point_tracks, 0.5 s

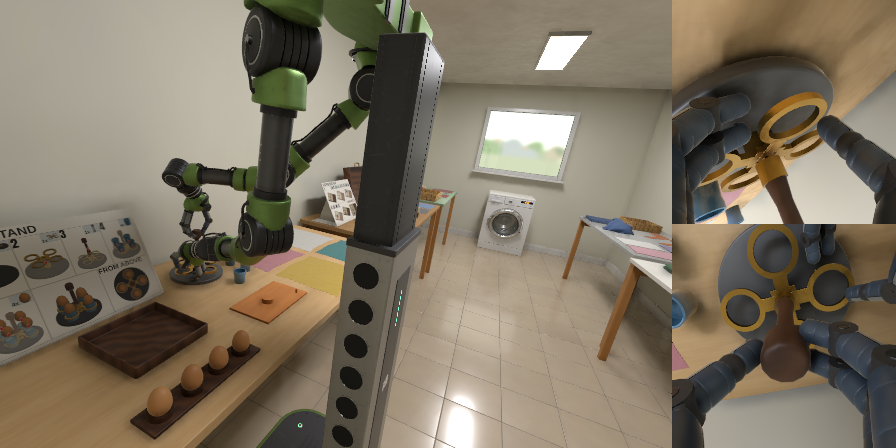R -512 34 1172, -11 96 26, -55 16 -82, 22, tips 0 -21 145, 12 19 146, -12 19 146. L -533 163 1131, -49 56 66, -83 -54 -16, 46, tips 0 32 146, 12 -31 147, -12 -30 147. Base. Camera 1381, 11 -96 -26
0: (195.7, 200.3, 1.140)
1: (201.1, 231.1, 1.189)
2: (190.6, 233.2, 1.154)
3: (0.000, -0.021, 0.145)
4: (0.012, 0.019, 0.146)
5: (-0.012, 0.019, 0.146)
10: (191.7, 252.0, 1.052)
11: (176.7, 264.2, 1.126)
12: (193.4, 273.7, 1.136)
13: (0.000, 0.032, 0.146)
14: (0.012, -0.031, 0.147)
15: (-0.012, -0.030, 0.147)
base: (0.000, 0.000, 0.000)

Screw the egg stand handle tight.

0: (195.1, 200.2, 1.140)
1: (202.9, 230.5, 1.197)
2: (187.5, 233.7, 1.146)
3: (0.000, -0.032, 0.145)
4: (0.012, 0.030, 0.146)
5: (-0.012, 0.029, 0.146)
10: (192.1, 254.3, 1.053)
11: (175.4, 265.5, 1.126)
12: (195.3, 276.8, 1.138)
14: (0.012, -0.055, 0.148)
